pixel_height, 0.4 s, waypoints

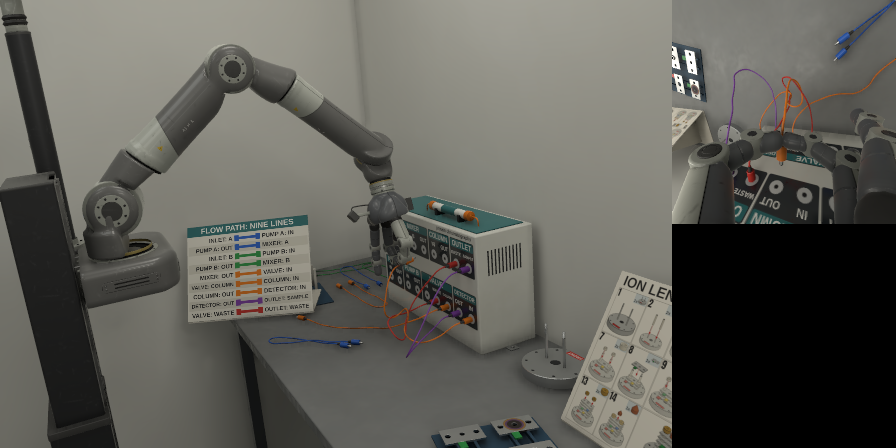R 106 476 1425, 14 95 -28, -28 31 91, 0, tips 0 -13 158, 30 95 176, 0 8 160, -30 101 173. Base. Camera 689, -3 25 97, 99 11 0

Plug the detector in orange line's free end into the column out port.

R421266200497482499500t500507496i500500500m500488493r500494503 B500500500
